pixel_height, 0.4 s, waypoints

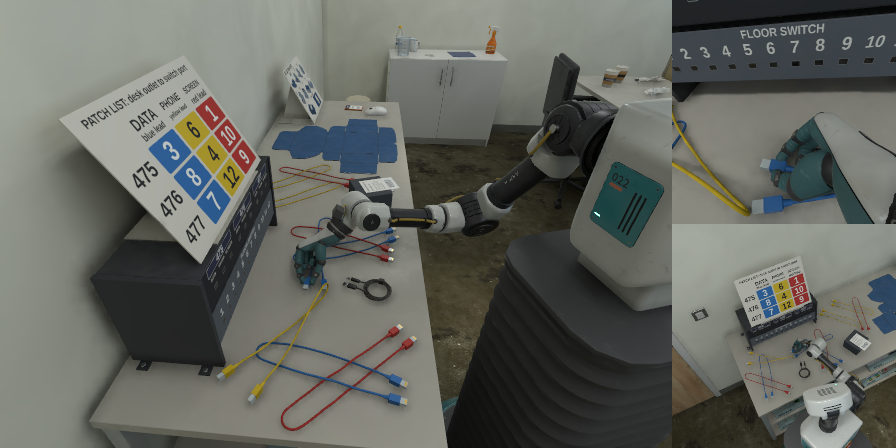R -75 669 695, -11 76 -64, -96 9 28, 1, tips 14 35 124, 17 58 125, 6 44 71, -10 40 62, -21 39 56. Base. Camera 683, 0 58 81, 100 0 0

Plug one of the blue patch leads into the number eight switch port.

R307277017500500500499t501516494i502485494m500500496r500500496l500500498 B500500500
